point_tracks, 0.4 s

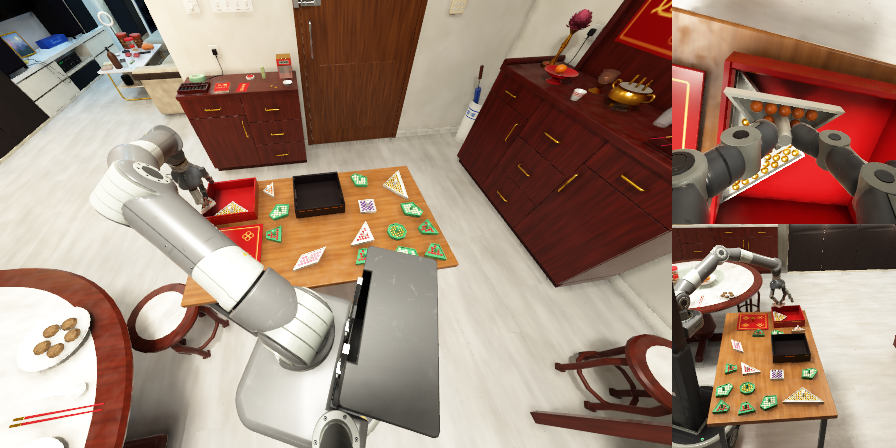R -554 -111 945, -2 53 85, -34 -80 49, 7, tips 0 -16 176, 30 94 176, 0 14 178, -30 94 177. Base. Head -76 53. Camera 812, 0 -60 -80
0: (188.5, 176.7, 0.843)
1: (203.8, 199.2, 0.938)
2: (203.5, 194.4, 0.951)
3: (0.000, -0.016, 0.176)
4: (0.030, 0.094, 0.176)
5: (0.000, 0.014, 0.178)
6: (-0.030, 0.094, 0.177)
base: (0.000, 0.000, 0.000)
head: (-1.321, 0.929)

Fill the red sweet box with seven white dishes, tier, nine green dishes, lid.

0: (188.7, 177.2, 0.850)
1: (203.6, 198.7, 0.947)
2: (203.3, 195.1, 0.957)
3: (0.000, -0.005, 0.171)
5: (0.000, -0.004, 0.170)
6: (-0.030, 0.095, 0.176)
